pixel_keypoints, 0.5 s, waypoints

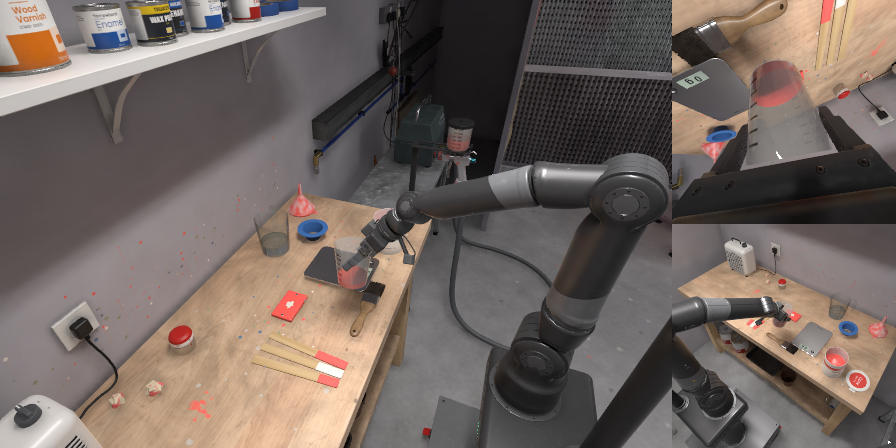R 50 90 1024, -62 57 54, -41 36 -84, 95. Camera 876, -3 -82 -58

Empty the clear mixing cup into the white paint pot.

R566463600545492588529506605
